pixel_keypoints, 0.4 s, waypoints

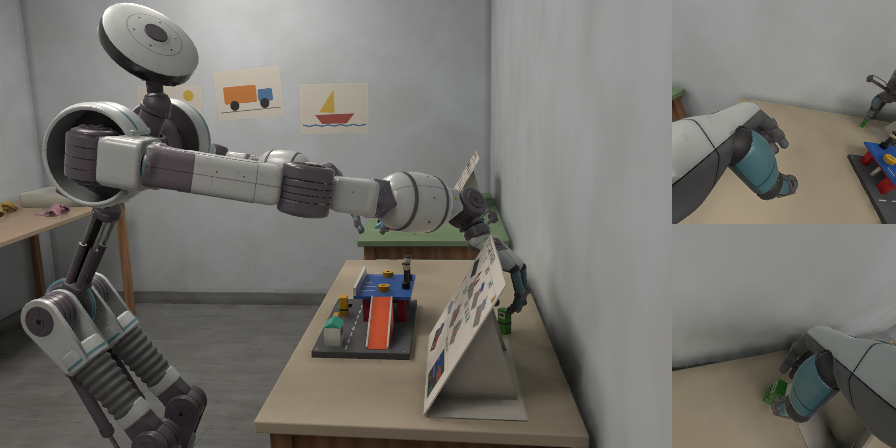R 412 191 1623, 4 98 19, 55 14 -82, 42, tips 21 27 153, 30 90 154, 6 89 154. L 116 11 2144, 10 86 -51, -99 6 -9, 49, tips 21 -23 153, 30 -93 155, 6 -93 154. Base. Camera 601, -4 -98 -20

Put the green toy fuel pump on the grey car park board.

R667555502659622499675630505t500505500i500494500m500492500 L530457500523505499546503500t500500500i500500500m499502500 B500500501
